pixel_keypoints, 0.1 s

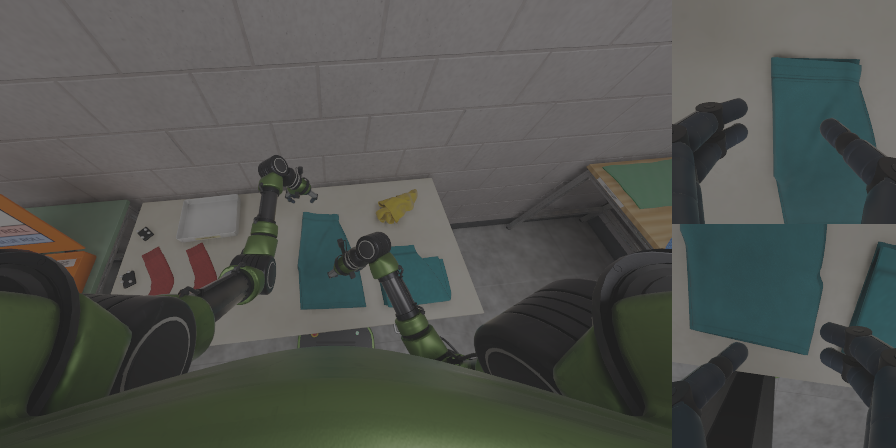R 36 167 807, -1 37 93, 93 -35 14, 59, tips 0 -39 146, 12 37 147, -12 37 147. L -141 -103 945, -3 31 95, 99 12 -1, 60, tips 0 39 146, 12 -38 146, -12 -38 147. Base. Head 0 62. Camera 1824, 0 -47 -88

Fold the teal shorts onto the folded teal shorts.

R513556531500573527521556531t500500500i500501500m500501500 L462456506476478505456470508t500500500i500499500m500499500 B500500500
